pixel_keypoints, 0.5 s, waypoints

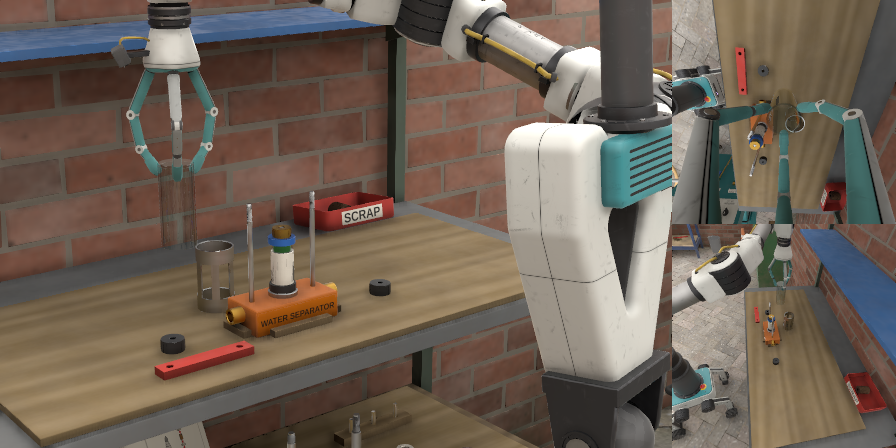R -230 -79 1610, 0 96 29, -20 -28 94, 46, tips 0 -29 198, 26 15 199, -26 15 199. Base. Camera 637, -1 -96 -29

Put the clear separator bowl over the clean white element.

R396192492405323498392314487t500513497i481489494m520488494
